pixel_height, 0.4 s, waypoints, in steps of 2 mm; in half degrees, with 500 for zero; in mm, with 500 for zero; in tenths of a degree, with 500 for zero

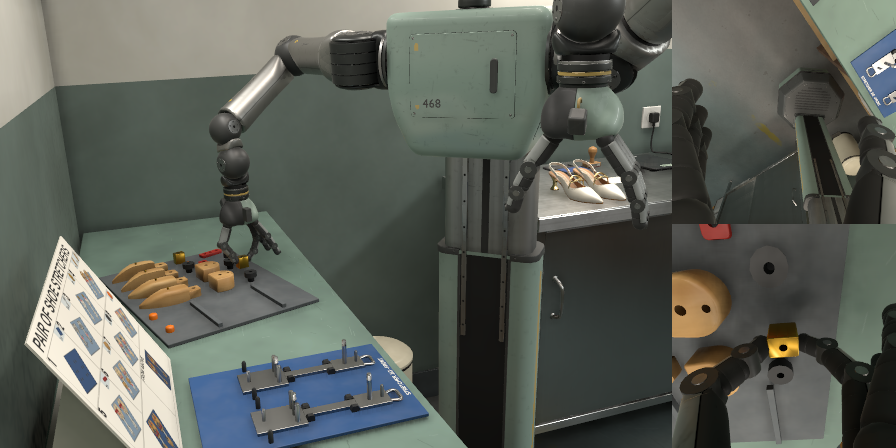R -251 523 1512, 1 100 1, 81 -1 58, 19, tips 0 -19 144, 23 85 142, 0 17 146, -23 86 142. L 287 222 781, 0 100 0, -89 0 45, 126, tips 0 76 145, 23 -74 147, 0 -74 147, -23 -74 147. Base. Camera 1429, -1 29 96, 100 4 0

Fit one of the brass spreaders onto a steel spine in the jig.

R238248468500500500485t500521491i500495502m500470484r500497502 L575205604500500500500 B500500500
